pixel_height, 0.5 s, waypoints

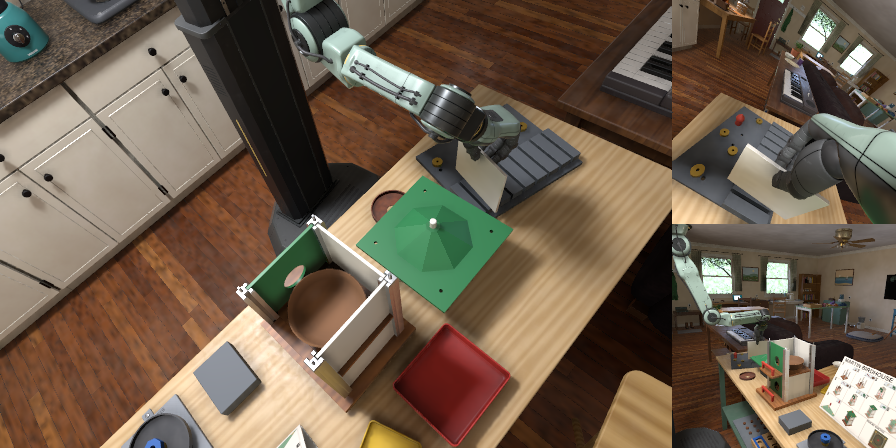R 191 719 583, -1 100 7, 88 -3 48, 1, tips 20 45 149, 28 65 150, 5 64 149, -15 65 145. Base. Camera 915, -15 85 51, 98 18 0

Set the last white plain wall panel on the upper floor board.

R488137305507539486499t501519491i498496497m500496496r499501500 B500500500
